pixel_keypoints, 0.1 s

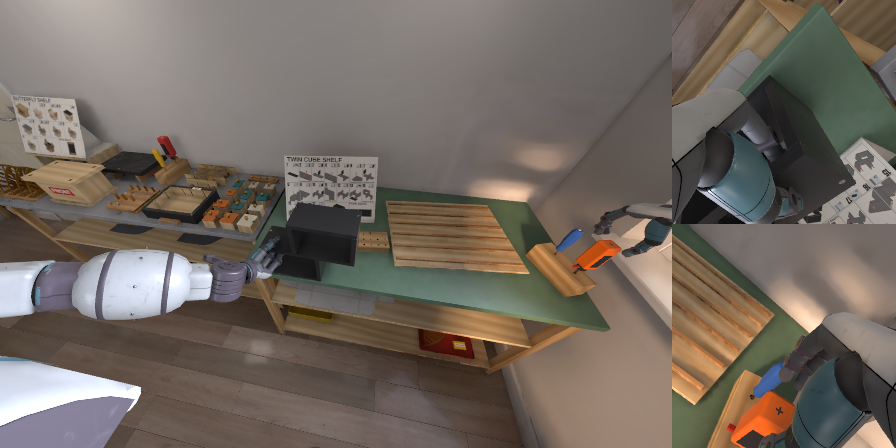R 846 49 676, 0 70 71, -5 -71 70, 65, tips 22 16 153, 30 100 155, 6 101 154. L -211 77 803, 40 -65 65, 0 -71 -70, 10, tips 22 -36 155, 29 -66 154, 7 -67 153. Base. Camera 757, 0 -71 -71

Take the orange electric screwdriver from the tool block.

R809487526783546524759514522t500500500i500500500m500499500 L420570500441528504441534495t501481495i500511496m500505498 B500500500
